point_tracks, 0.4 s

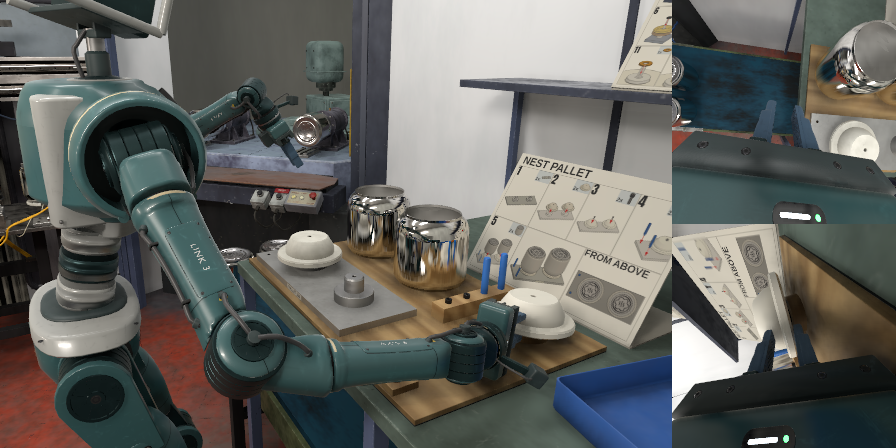R 303 173 893, 62 -4 78, -13 98 16, 27. L -105 -165 1396, 49 75 45, 37 28 -88, 24. Base. Camera 497, 0 -95 -31
0: (486.1, 341.2, 0.800)
1: (517.4, 312.6, 0.890)
2: (512.1, 339.2, 0.897)
10: (270.4, 122.2, 1.342)
11: (297.7, 161.8, 1.377)
12: (292.6, 158.8, 1.415)
base: (0.000, 0.000, 0.000)

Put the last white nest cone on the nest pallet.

0: (486.1, 340.4, 0.800)
1: (515.9, 319.1, 0.892)
2: (513.7, 330.5, 0.896)
10: (270.3, 122.2, 1.342)
11: (297.6, 161.8, 1.377)
12: (292.5, 158.8, 1.415)
